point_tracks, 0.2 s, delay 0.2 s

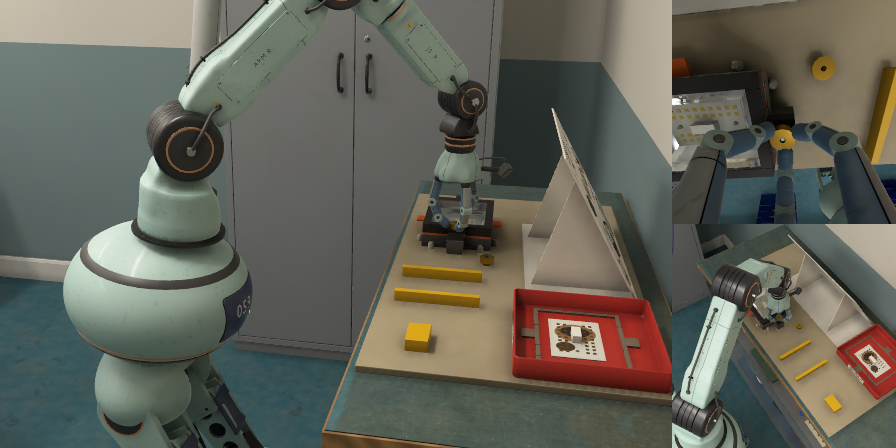R 241 -4 1628, 0 94 34, -73 24 -65, 21, tips 0 -20 146, 15 9 146, -15 11 146. Base. Camera 617, 1 -94 -33
0: (458.2, 163.2, 1.587)
1: (461.7, 218.6, 1.641)
2: (448.8, 223.4, 1.614)
3: (0.000, -0.020, 0.146)
4: (0.015, 0.009, 0.146)
5: (-0.015, 0.011, 0.146)
base: (0.000, 0.000, 0.000)

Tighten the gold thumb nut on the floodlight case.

0: (457.4, 162.9, 1.588)
1: (463.6, 218.1, 1.643)
2: (445.7, 223.3, 1.614)
3: (0.000, -0.025, 0.146)
4: (0.019, 0.012, 0.147)
5: (-0.020, 0.013, 0.146)
